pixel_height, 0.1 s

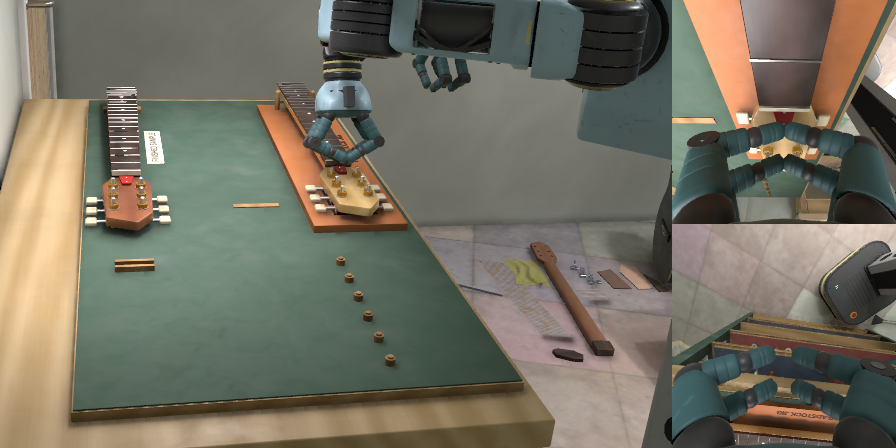R 222 472 1716, 0 100 0, 36 0 -93, 13, tips 19 -15 109, 19 15 109, -19 14 109, -19 -14 109. L 47 510 1390, 8 94 -34, 98 -1 22, 0, tips 19 7 109, 19 -6 109, -19 -6 110, -19 6 110. Base. Camera 574, 3 40 92, 100 -7 0

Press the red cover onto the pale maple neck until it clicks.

R437093102500500500499t500500500i500500500m500500500r500500500 Lt500498499i500503499m500505497r500495497 B500500500
